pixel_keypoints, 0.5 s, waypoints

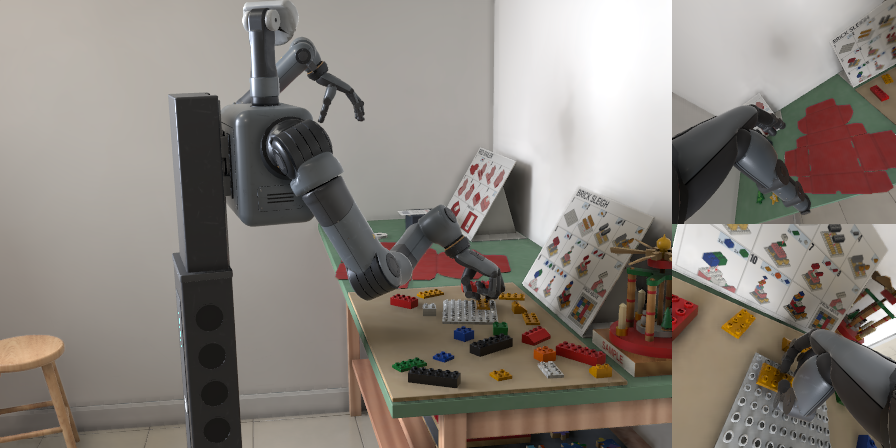R 358 187 1946, 3 98 21, 95 4 -31, 2, tips 17 32 107, 25 58 108, 6 44 75, -13 40 66. L 15 -309 2332, 3 98 21, -96 9 -26, 96, tips 17 13 122, 29 -106 123, 6 -107 125, -18 -107 121. Base. Camera 629, -3 -98 -21

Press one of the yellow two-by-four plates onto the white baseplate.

R646555502642626502648627503t500503499i500497499m500500496r500500497 B500500500
